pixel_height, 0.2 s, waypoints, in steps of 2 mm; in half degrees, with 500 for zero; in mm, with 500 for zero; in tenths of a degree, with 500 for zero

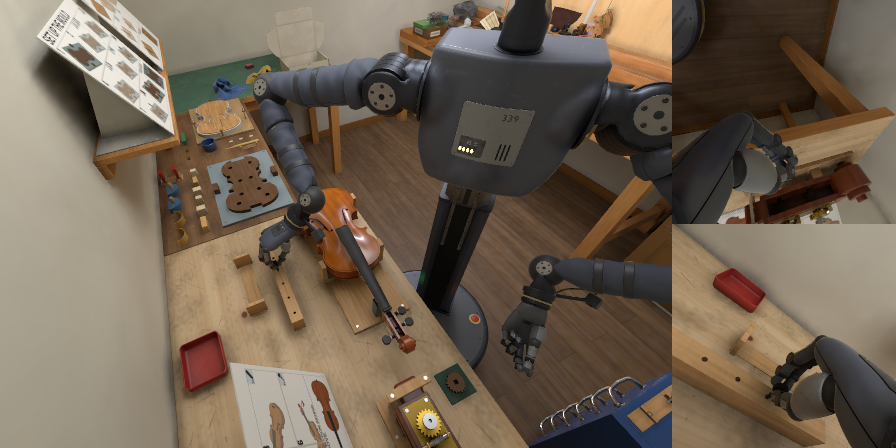R -213 722 529, -15 99 -7, -90 -17 -40, 3, tips 15 38 124, 24 55 125, 6 57 125, -10 41 57, -22 41 51. L 372 732 234, -48 0 -88, 0 -100 0, 0, tips 15 -42 124, 23 -50 126, 6 -50 125, -10 -42 60, -22 -40 55. Base. Camera 1610, -4 73 68, 100 6 0

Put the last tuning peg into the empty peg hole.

R274259452500500500497t503522491i497489495m499489495r500500500l500500500 L525367439t501497499i500501499m500501499r500500499l501500499 B500500500
